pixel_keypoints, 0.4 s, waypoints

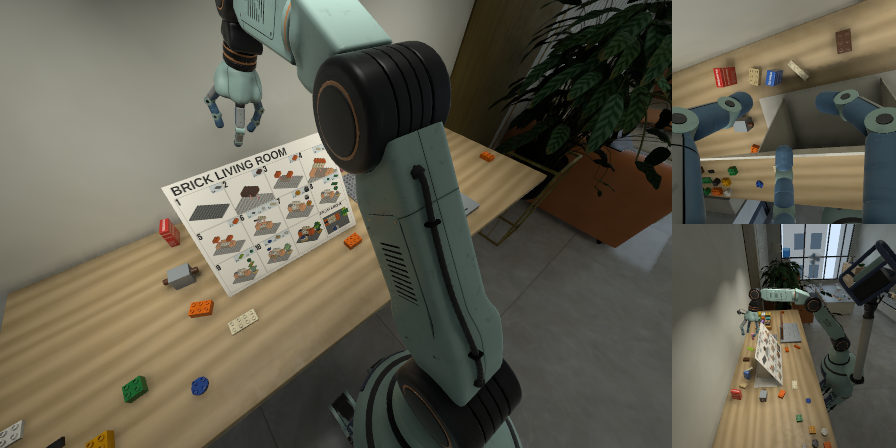R -238 -225 568, -36 55 75, 91 38 16, 62, tips 0 -39 146, 34 19 147, -34 20 147. Base. Head -36 49. Camera 1529, 0 -66 -75

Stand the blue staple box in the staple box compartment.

R361332563341394521382407551t500500500i500500500m500500500 B500500500 E500500
